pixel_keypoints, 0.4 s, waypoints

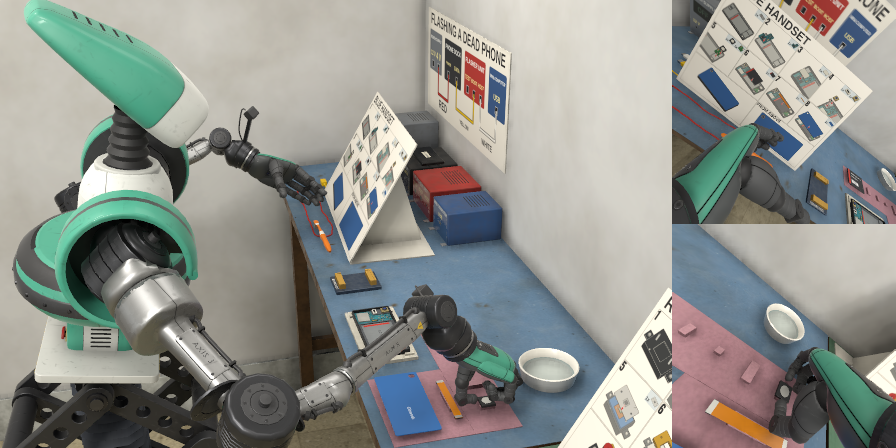R 244 291 1348, 2 91 41, 98 -10 17, 17, tips 17 25 106, 17 69 108, 6 43 74, -10 40 66, -21 39 60. L -74 -68 1838, 54 67 -50, -70 3 -71, 96, tips 15 12 123, 21 -106 124, 4 -106 125, -13 -107 122, -28 -104 102. Base. Camera 842, -4 -91 -42

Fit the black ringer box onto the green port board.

R652671500639768500658764500t500504500i500496500m500500500r500500500l500500500 L439402500446453500484453500t500500500m500500500 B500500500
